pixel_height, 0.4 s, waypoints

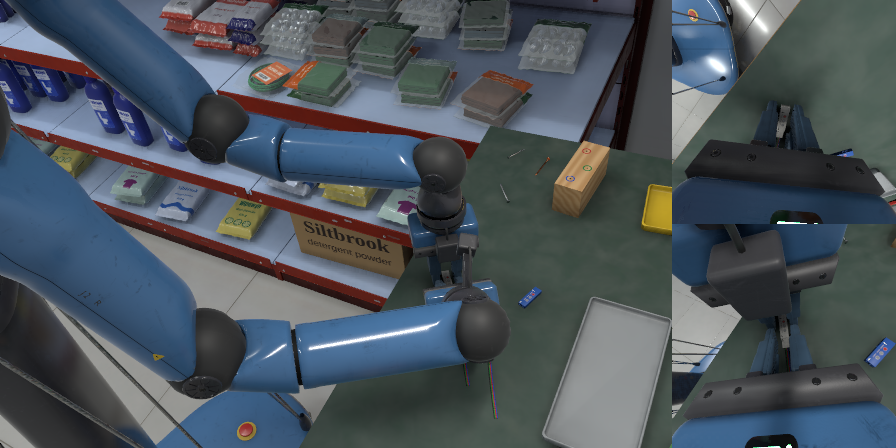R 50 791 628, -7 62 78, 100 0 9, 20. L 46 798 665, 0 100 0, 100 0 9, 22. Camera 810, -11 70 70, 99 16 0

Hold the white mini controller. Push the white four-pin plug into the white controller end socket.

R450287020501500500500 L445270014500500501501
